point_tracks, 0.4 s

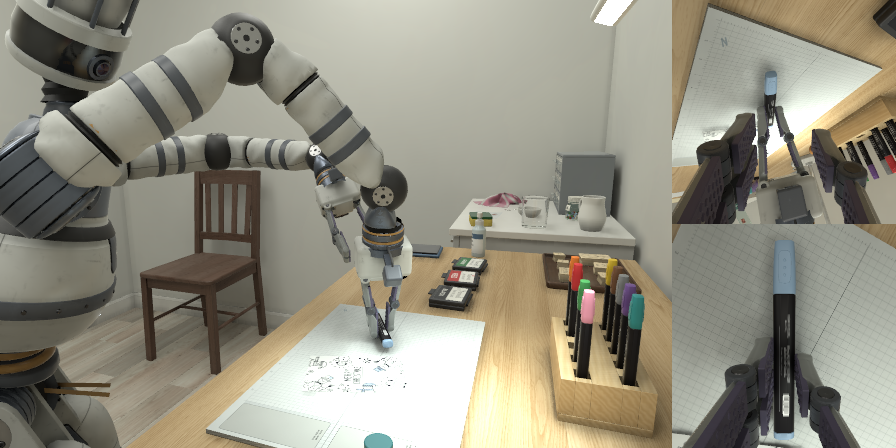R 75 160 764, 2 92 40, 99 -6 8, 16. L 43 41 884, 32 80 -50, 95 -30 13, 42. Camera 339, -2 -98 -19
0: (381.5, 255.1, 0.716)
1: (369.5, 320.1, 0.763)
2: (390.6, 318.5, 0.766)
10: (337.0, 196.1, 0.945)
11: (372.5, 239.5, 0.888)
12: (341.9, 249.4, 0.881)

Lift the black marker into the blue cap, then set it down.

0: (382.6, 260.5, 0.720)
1: (373.9, 325.1, 0.766)
2: (385.9, 324.5, 0.768)
10: (337.3, 196.0, 0.945)
11: (372.6, 239.5, 0.888)
12: (342.0, 249.4, 0.880)
